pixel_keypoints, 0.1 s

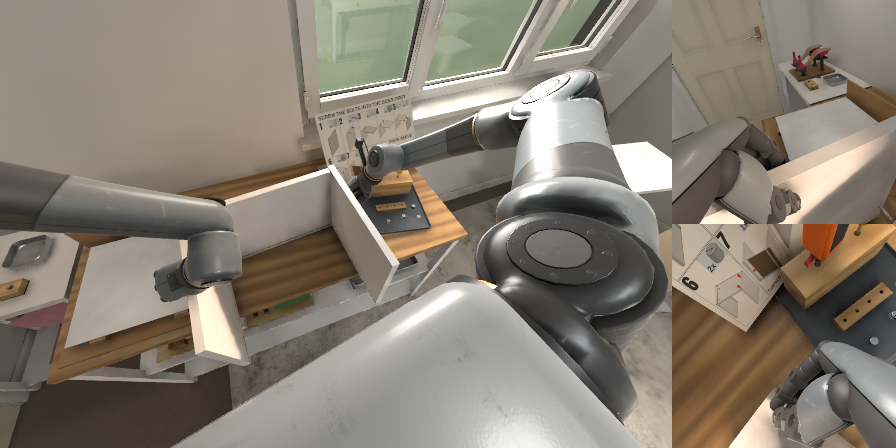R 19 -89 800, -79 47 39, 48 9 87, 0, tips 16 43 121, 24 53 125, 6 52 125, -14 62 120. L -319 112 530, -16 19 97, 92 -33 22, 12, tips 17 -33 123, 25 -61 124, 6 -61 124, -14 -60 121. Base. Head -29 55. Camera 1515, 0 -57 -82

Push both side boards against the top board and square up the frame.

R535431499502459494507460505t500500500i500498500m500499499r500500500 L328574495362571493352576498t506466485i498520491m500509496r500505498 B500500500
